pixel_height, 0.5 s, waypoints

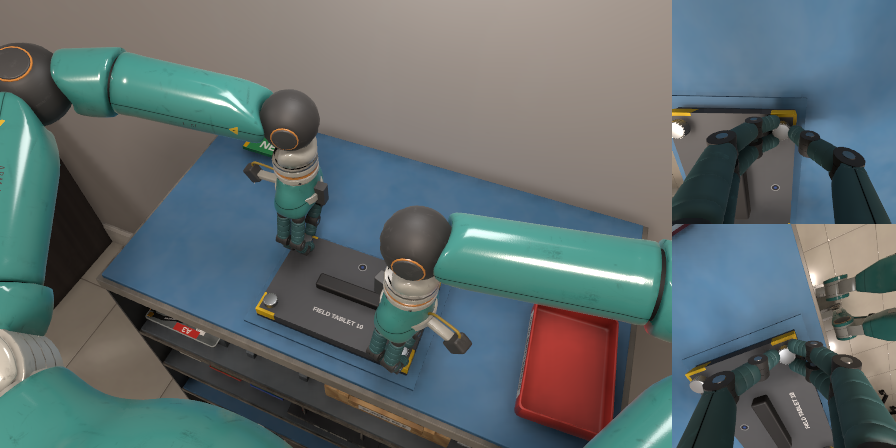R 65 648 294, 0 100 -1, -68 0 -74, 8, tips 0 -13 145, 12 12 146, -12 12 146. L -69 648 481, 1 100 1, 44 -1 90, 8, tips 0 13 145, 12 -13 147, -12 -12 146. Base. Camera 700, -3 79 61, 100 4 0

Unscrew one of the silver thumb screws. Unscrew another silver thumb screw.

R398344053500367502492t500514494i500487495m500488495 L303234053499367499492t500485493i500513495m500512495 B500500500
